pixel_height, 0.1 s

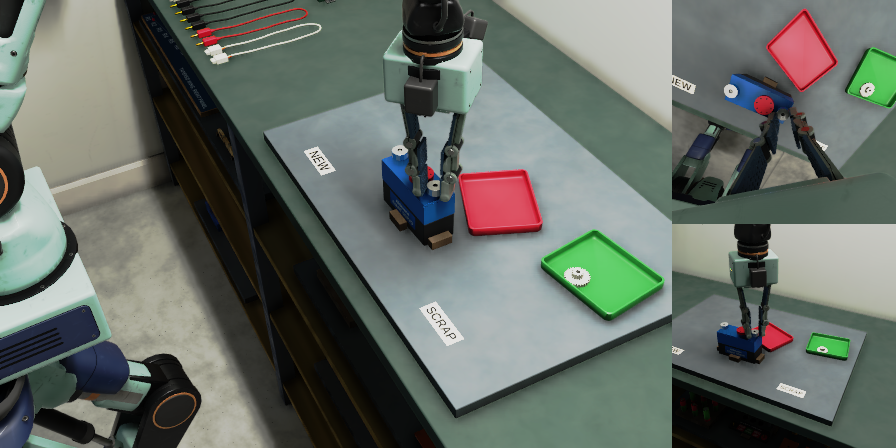R 70 646 787, 1 100 0, 92 -1 -39, 20. Base. Camera 761, -5 67 74, 100 7 0

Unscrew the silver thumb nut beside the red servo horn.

R435179115500457500494 B500500500
